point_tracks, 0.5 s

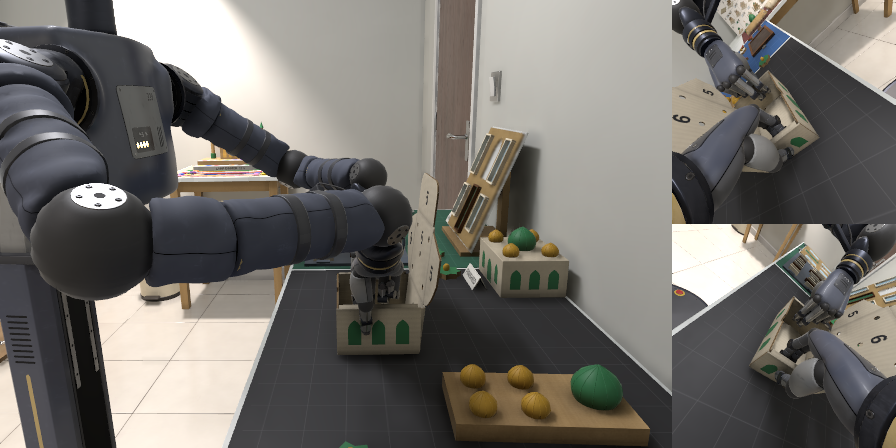R 45 151 738, 2 96 27, 1 -27 96, 4, tips 15 39 122, 23 57 123, 6 57 122, -10 42 57, -22 41 52. L 50 121 896, 5 98 21, 7 -21 97, 3, tips 16 -38 123, 23 -57 123, 7 -56 122, -10 -44 55, -22 -41 51. Base. Camera 378, -2 -97 -24
0: (364.0, 247.4, 0.706)
1: (365.0, 326.8, 0.726)
2: (364.1, 319.5, 0.749)
3: (0.015, 0.039, 0.122)
4: (0.023, 0.057, 0.123)
5: (0.006, 0.057, 0.122)
6: (-0.010, 0.042, 0.057)
7: (-0.022, 0.041, 0.052)
10: (360.1, 225.2, 0.870)
11: (362.5, 287.0, 0.907)
12: (362.3, 291.4, 0.884)
13: (0.016, -0.038, 0.123)
14: (0.023, -0.057, 0.123)
15: (0.007, -0.056, 0.122)
16: (-0.010, -0.044, 0.055)
17: (-0.022, -0.041, 0.051)
base: (0.000, 0.000, 0.000)

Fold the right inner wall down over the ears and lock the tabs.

0: (364.2, 246.2, 0.729)
1: (365.3, 326.5, 0.733)
2: (364.6, 322.2, 0.753)
3: (0.019, 0.069, 0.107)
4: (0.021, 0.047, 0.119)
5: (0.005, 0.047, 0.117)
6: (-0.010, 0.042, 0.056)
7: (-0.021, 0.041, 0.051)
10: (360.9, 233.1, 0.875)
11: (361.5, 294.6, 0.911)
12: (361.3, 298.5, 0.891)
13: (0.020, -0.073, 0.104)
14: (0.021, -0.045, 0.118)
15: (0.006, -0.044, 0.116)
16: (-0.010, -0.043, 0.056)
17: (-0.021, -0.041, 0.051)
